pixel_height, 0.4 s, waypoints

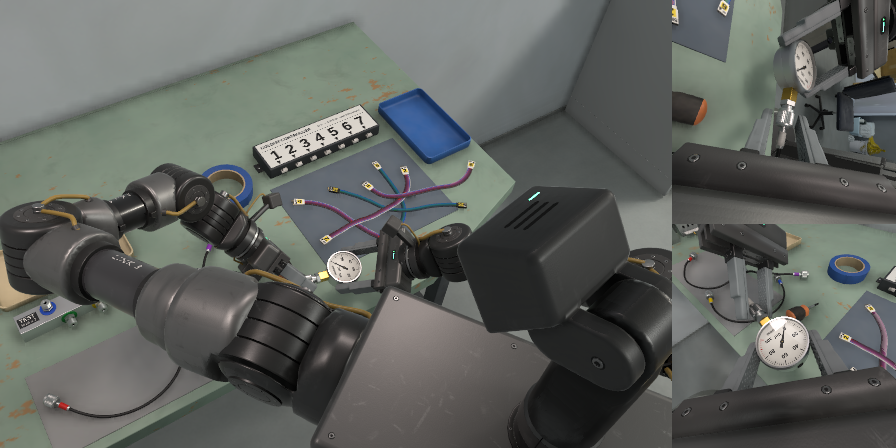R 79 1026 709, -81 55 18, 12 -15 98, 62. L 6 1031 683, 76 63 -17, 33 -59 -74, 31. Camera 1124, 5 78 62, 100 -6 0

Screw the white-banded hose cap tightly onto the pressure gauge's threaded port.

R346269099500500500490 L305281094444501475500
